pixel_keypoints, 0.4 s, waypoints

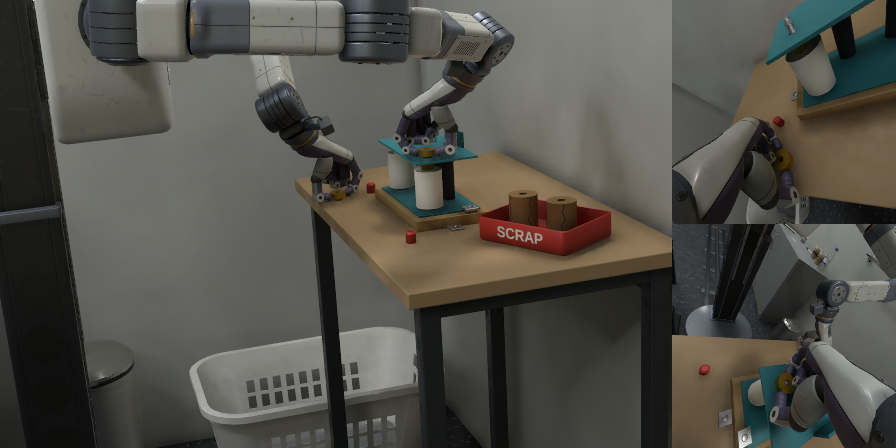R 155 -111 1870, 8 96 28, -90 -5 43, 14, tips 17 26 107, 18 67 108, 6 44 74, -10 40 66, -21 39 59. L 4 -44 2093, 8 96 28, -75 24 -62, 22, tips 16 -21 106, 17 -72 108, 6 -44 74, -10 -40 66, -21 -39 60. Base. Camera 540, -8 -96 -28

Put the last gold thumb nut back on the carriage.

R586296500596402500586400499t502518491i503481491m500500495r500500495l501502496 L497371500492467499510459501t500500500i500500500m500500500r500500500l500500500 B500500500
